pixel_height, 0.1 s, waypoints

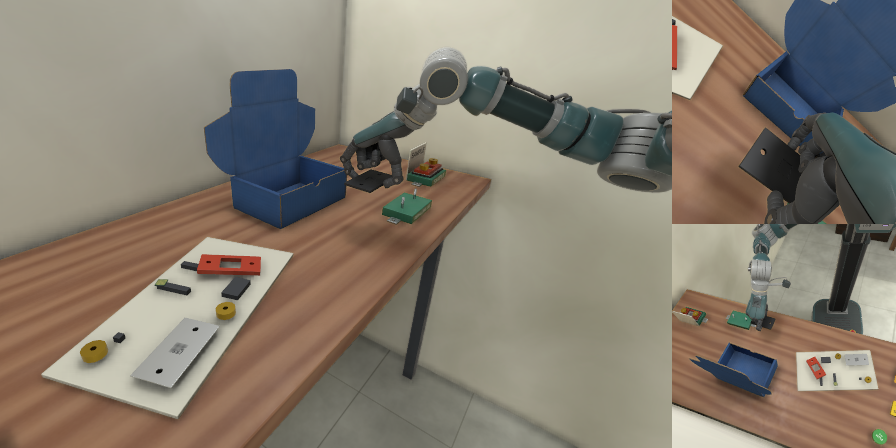R 77 243 641, 3 100 0, -86 2 51, 34, tips 15 13 111, 15 80 112, 6 45 62, -10 43 56, -22 42 51. Base. Camera 345, 2 46 89, 100 -5 0

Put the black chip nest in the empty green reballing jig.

R396178093499501500485t500506499i501494499m500500500r501500500l501499501 B500499500
